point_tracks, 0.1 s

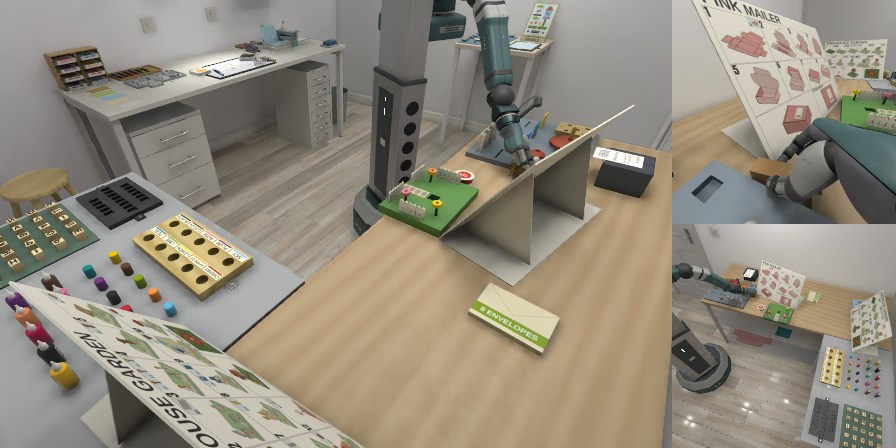R 568 -165 1037, 57 81 18, -55 53 -65, 10, tips 15 29 124, 16 64 125, 6 44 65. Base. Camera 1357, -2 -79 -62
0: (509.7, 131.7, 1.016)
1: (530.4, 164.5, 1.046)
2: (528.5, 168.8, 1.027)
3: (0.015, 0.029, 0.124)
4: (0.016, 0.064, 0.125)
5: (0.006, 0.044, 0.065)
base: (0.000, 0.000, 0.000)

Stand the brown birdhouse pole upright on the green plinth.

0: (510.7, 127.9, 1.009)
1: (531.2, 161.7, 1.036)
2: (529.9, 164.6, 1.023)
3: (0.017, 0.053, 0.116)
4: (0.019, 0.042, 0.117)
5: (0.006, 0.044, 0.063)
